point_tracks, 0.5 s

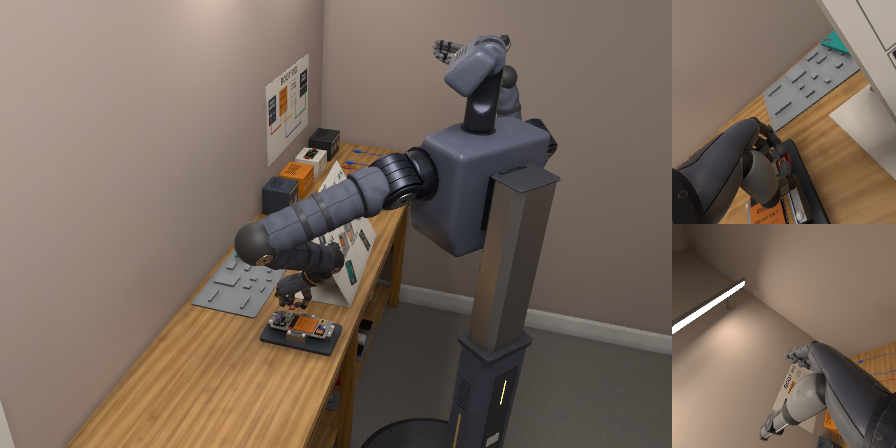R 312 -528 1950, -98 -18 2, 11 -54 84, 96, tips 15 -12 123, 21 106 124, 4 106 125, -13 107 122, -28 104 102. L -121 232 1774, -6 86 50, 95 20 -22, 3, tips 18 -33 106, 18 -58 108, 6 -45 64, -10 -42 57, -22 -41 52. Base. Camera 1135, 4 -87 -50
0: (476.7, 55.9, 1.949)
1: (438.2, 55.1, 1.902)
2: (437.2, 43.3, 1.999)
3: (0.015, -0.012, 0.123)
4: (0.021, 0.106, 0.124)
5: (0.004, 0.106, 0.125)
6: (-0.013, 0.107, 0.122)
7: (-0.028, 0.104, 0.102)
10: (292.2, 271.1, 1.713)
11: (295.2, 307.8, 1.771)
12: (287.2, 305.9, 1.776)
13: (0.018, -0.033, 0.106)
14: (0.018, -0.058, 0.108)
15: (0.006, -0.045, 0.064)
16: (-0.010, -0.042, 0.057)
17: (-0.022, -0.041, 0.052)
base: (0.000, 0.000, 0.000)

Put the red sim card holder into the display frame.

0: (476.7, 55.9, 1.949)
1: (438.2, 55.2, 1.902)
2: (437.3, 43.3, 1.999)
10: (292.5, 272.2, 1.719)
11: (294.3, 309.5, 1.773)
12: (287.7, 307.6, 1.779)
13: (0.018, -0.035, 0.105)
14: (0.019, -0.054, 0.105)
17: (-0.021, -0.041, 0.052)
